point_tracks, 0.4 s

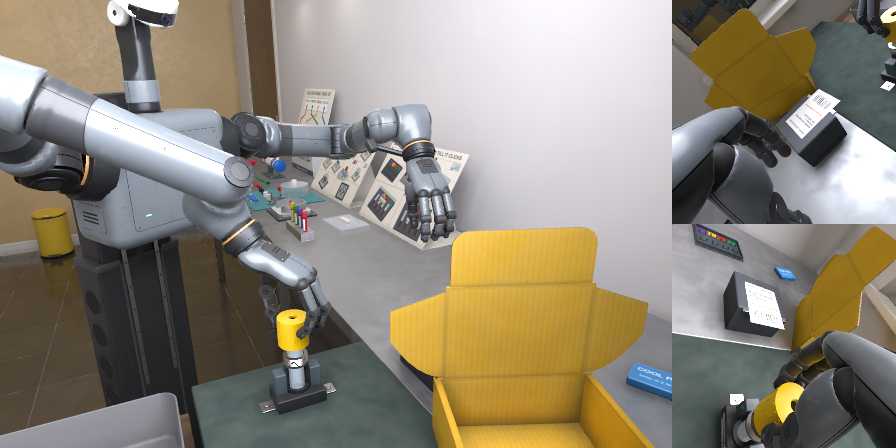R -65 148 728, 3 95 31, 97 4 -22, 37, tips 17 21 124, 26 71 125, 6 77 124, -14 68 121. L 169 7 930, 3 95 31, -23 -29 93, 60, tips 16 -8 124, 27 -85 125, 6 -85 124, -16 -85 121. Base. Camera 496, -4 -95 -30
0: (287.7, 245.8, 0.692)
1: (275.1, 317.2, 0.735)
2: (310.4, 320.3, 0.722)
3: (0.017, 0.021, 0.124)
4: (0.026, 0.071, 0.125)
5: (0.006, 0.077, 0.124)
6: (-0.014, 0.068, 0.121)
10: (422.2, 166.5, 0.893)
11: (412.9, 220.9, 0.967)
12: (429.2, 233.0, 0.893)
13: (0.016, -0.008, 0.124)
14: (0.027, -0.085, 0.125)
15: (0.006, -0.085, 0.124)
16: (-0.016, -0.085, 0.121)
base: (0.000, 0.000, 0.000)

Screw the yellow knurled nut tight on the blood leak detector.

0: (288.2, 260.2, 0.698)
1: (280.3, 330.6, 0.739)
2: (306.0, 333.0, 0.730)
3: (0.019, 0.047, 0.116)
4: (0.027, 0.061, 0.122)
5: (0.005, 0.063, 0.120)
6: (-0.016, 0.067, 0.121)
10: (422.3, 166.5, 0.894)
11: (412.9, 220.9, 0.968)
12: (429.2, 232.9, 0.894)
13: (0.016, -0.009, 0.124)
16: (-0.016, -0.084, 0.121)
